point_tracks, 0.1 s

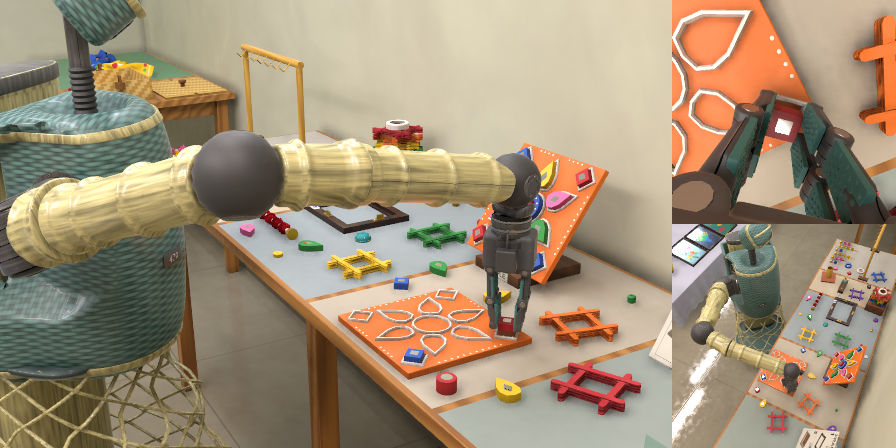R 284 149 1452, 3 94 34, 95 8 -31, 26. Base. Camera 1487, -3 -94 -34
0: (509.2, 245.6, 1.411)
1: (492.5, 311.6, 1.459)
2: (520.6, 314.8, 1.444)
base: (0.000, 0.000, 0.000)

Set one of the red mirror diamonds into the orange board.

0: (509.4, 251.4, 1.415)
1: (495.1, 317.3, 1.461)
2: (518.4, 320.0, 1.449)
